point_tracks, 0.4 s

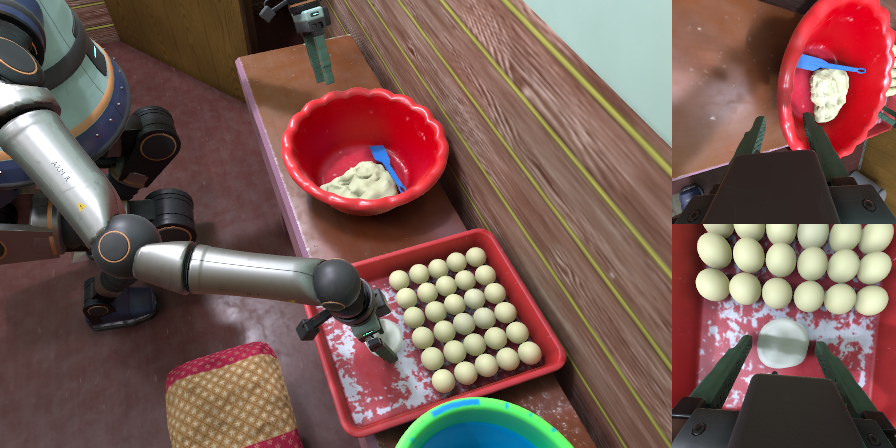R 78 187 862, 35 46 82, 30 77 -56, 80. L -25 -314 1080, 26 87 42, 39 30 -87, 46. Camera 838, -1 -59 -81
0: (359.3, 309.3, 0.764)
1: (370.9, 306.8, 0.890)
2: (391.3, 359.0, 0.834)
10: (307.7, 18.2, 1.030)
11: (329.1, 77.2, 1.051)
12: (317.7, 75.7, 1.109)

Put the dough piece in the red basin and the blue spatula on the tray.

0: (358.9, 312.3, 0.773)
1: (374.4, 319.2, 0.888)
2: (386.4, 350.3, 0.854)
10: (307.7, 18.1, 1.030)
11: (329.1, 77.2, 1.051)
12: (317.7, 75.7, 1.109)
